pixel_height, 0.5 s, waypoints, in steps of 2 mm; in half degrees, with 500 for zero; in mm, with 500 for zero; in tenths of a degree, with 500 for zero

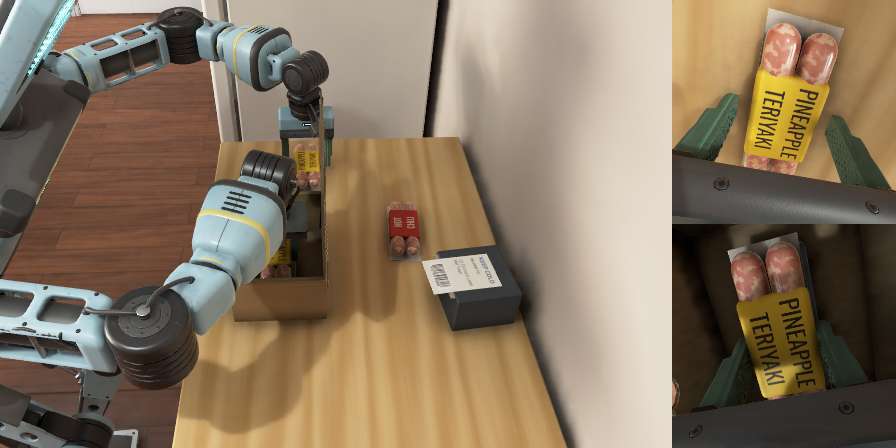R -102 774 802, -2 98 21, 100 1 5, 52. L -58 793 1110, -1 100 1, -100 -1 -7, 76. Base. Camera 1623, 0 66 75, 100 0 0

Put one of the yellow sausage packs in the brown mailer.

R276257419500500500497 L306160415500500500500 B500500500
